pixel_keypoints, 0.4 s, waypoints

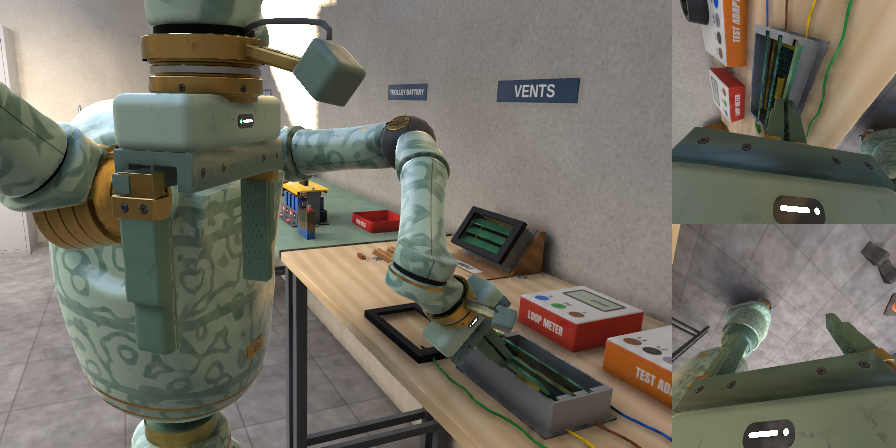R -76 42 334, -1 97 23, -30 22 -93, 110. L 234 187 752, 62 62 48, -67 74 -9, 3. Base. Camera 443, 2 -97 -23

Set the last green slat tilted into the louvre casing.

R372309501 L627636509664710509672695508
